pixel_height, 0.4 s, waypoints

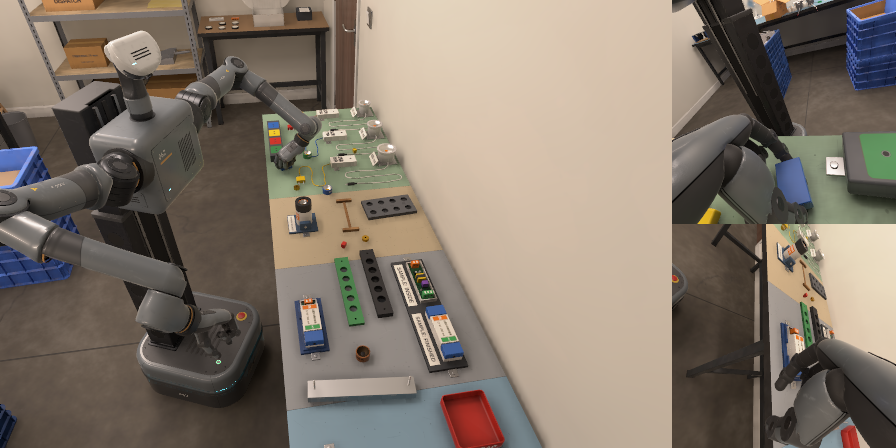R -262 901 596, 25 94 -24, 51 8 86, 17, tips 17 23 123, 26 69 125, 6 44 75, -13 40 66. L -213 1028 1567, -15 95 27, 77 -6 64, 31, tips 16 -10 124, 26 -71 125, 6 -44 69, -13 -40 61. Base. Camera 1050, 0 65 76, 100 0 0

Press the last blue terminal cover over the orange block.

Rt500500500i500500500m500500500r500500500 L284164022500500500485t502485499i499513497m500500496r500499496 B500500500
